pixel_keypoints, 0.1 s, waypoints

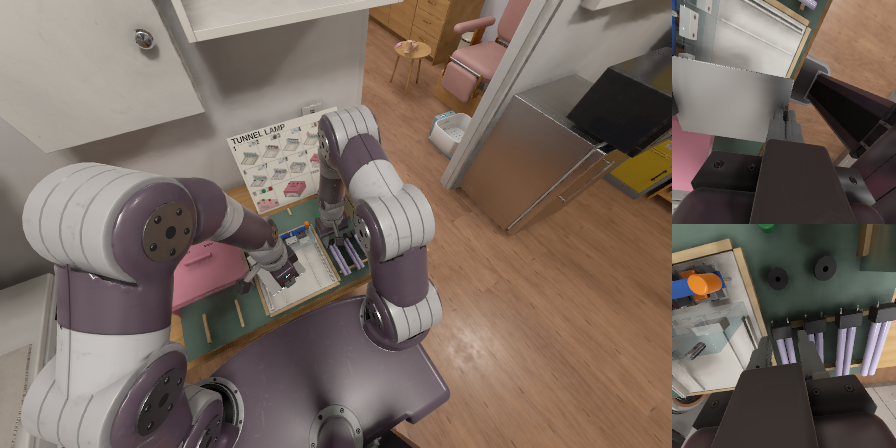R -13 52 868, 0 55 83, 90 -37 24, 39. L -126 149 668, 11 58 81, 63 59 -51, 5. Base. Camera 830, 0 -54 -84

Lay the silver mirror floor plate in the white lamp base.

R495491500487526500503516500 L449553537462587534459580529 B500500500
